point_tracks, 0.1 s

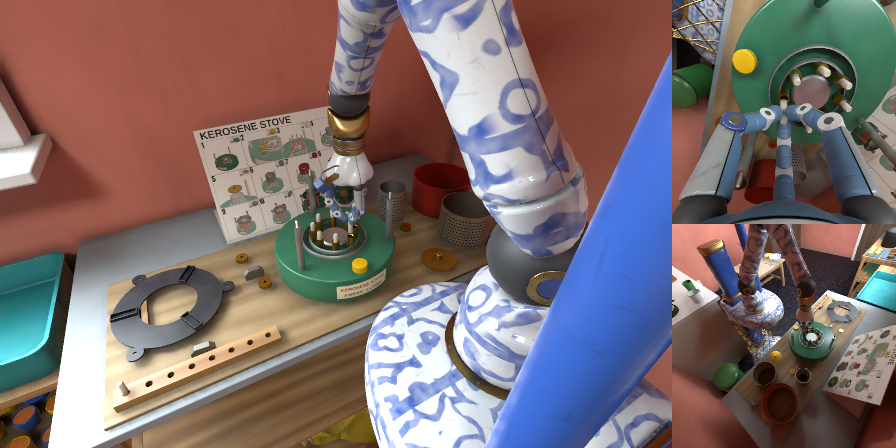R 30 -17 750, 3 81 58, -41 -52 75, 5, tips 0 -10 146, 9 5 146, -9 5 146. Base. Camera 1366, -3 -81 -58
0: (348.4, 163.0, 0.680)
1: (351.7, 217.8, 0.740)
2: (346.5, 211.9, 0.759)
3: (0.000, -0.010, 0.146)
4: (0.009, 0.005, 0.146)
5: (-0.009, 0.005, 0.146)
base: (0.000, 0.000, 0.000)

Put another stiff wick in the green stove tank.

0: (347.5, 167.5, 0.684)
1: (350.3, 221.0, 0.746)
2: (346.2, 216.2, 0.761)
3: (0.000, -0.001, 0.141)
4: (-0.004, -0.002, 0.138)
5: (0.004, -0.002, 0.138)
